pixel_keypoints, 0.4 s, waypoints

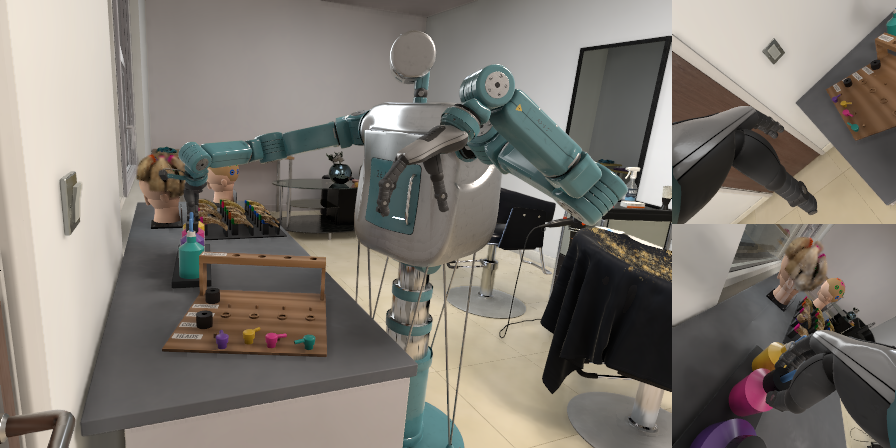R -446 -22 1362, -6 97 24, -25 -25 94, 33, tips 14 22 124, 24 70 126, 6 71 125. L 131 -30 736, -6 97 24, 93 -3 36, 96, tips 15 12 123, 21 -106 124, 4 -106 125. Base. Camera 476, 6 -97 -24

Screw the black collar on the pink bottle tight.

R356431500365490509349486492t501495500i499507499m500506500 L584362501605470501546472501 B500501500
